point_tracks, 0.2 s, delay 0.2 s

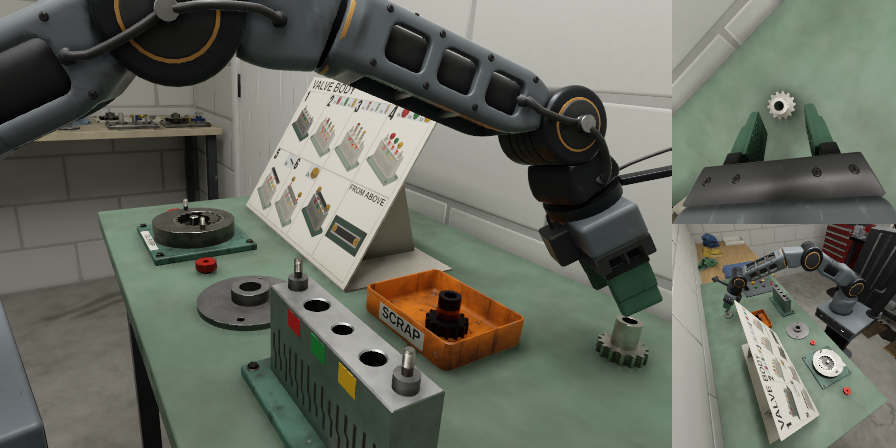R 298 63 491, 52 82 26, -3 32 -95, 48. Camera 297, 4 -94 -33
0: (576.4, 187.4, 0.460)
1: (604.1, 270.0, 0.523)
2: (639.6, 299.0, 0.459)

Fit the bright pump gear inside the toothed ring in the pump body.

0: (578.8, 189.9, 0.462)
1: (606.9, 272.2, 0.524)
2: (642.1, 301.4, 0.460)
